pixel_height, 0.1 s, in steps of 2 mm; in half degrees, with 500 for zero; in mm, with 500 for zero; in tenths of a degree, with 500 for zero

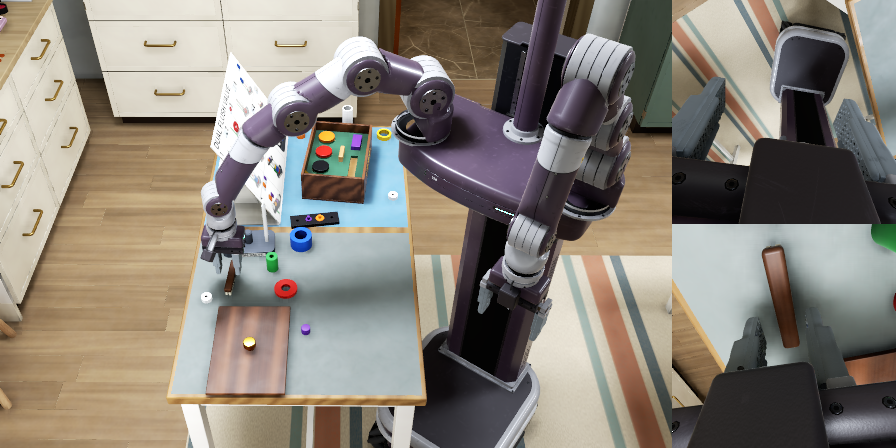R -265 1316 1179, 1 100 0, 100 -1 -7, 36. L 313 1073 834, 0 100 0, -80 0 60, 94. Base. Camera 2190, 0 70 71, 100 0 0

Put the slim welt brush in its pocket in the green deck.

R229270429 L509317559500500500500 B500500500
